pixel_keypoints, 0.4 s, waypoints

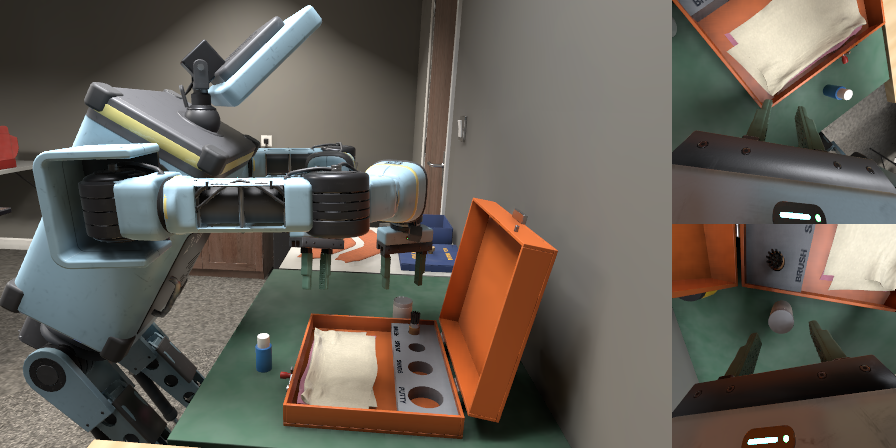R 145 125 975, -2 97 26, -95 6 -29, 68. L -43 124 921, -4 100 -8, -76 -8 -65, 34. Base. Camera 476, 2 -97 -25

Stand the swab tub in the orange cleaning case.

R569548516582620515547627516 L481501500 B500500500
